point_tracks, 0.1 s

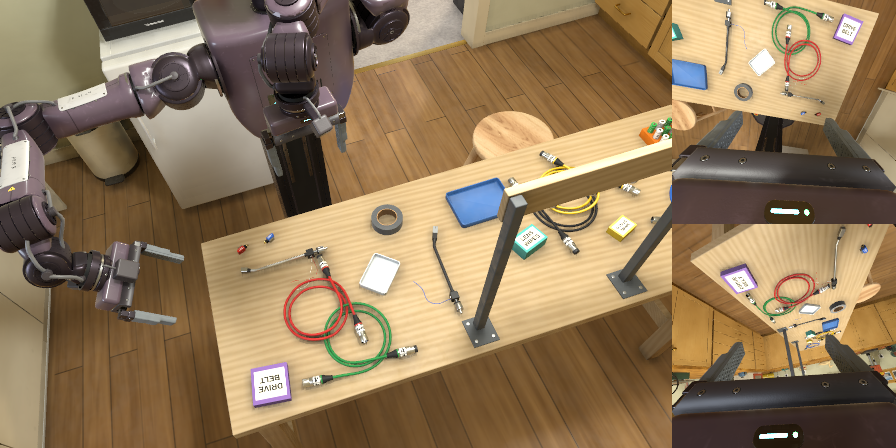R -300 118 940, 78 28 56, -3 -88 48, 110. L -46 -120 903, 10 57 82, -92 36 -14, 110. Base. Camera 1091, -10 -57 -82
0: (103.6, 273.0, 0.873)
1: (166.6, 322.1, 0.909)
2: (175.5, 255.4, 0.971)
10: (298.3, 103.4, 0.805)
11: (274.3, 167.9, 0.894)
12: (342.8, 142.4, 0.912)
base: (0.000, 0.000, 0.000)

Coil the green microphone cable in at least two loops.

0: (137.6, 294.9, 0.897)
1: (205.2, 333.4, 0.927)
2: (199.6, 274.0, 1.005)
10: (298.5, 103.3, 0.805)
11: (274.4, 167.7, 0.894)
12: (342.9, 142.3, 0.913)
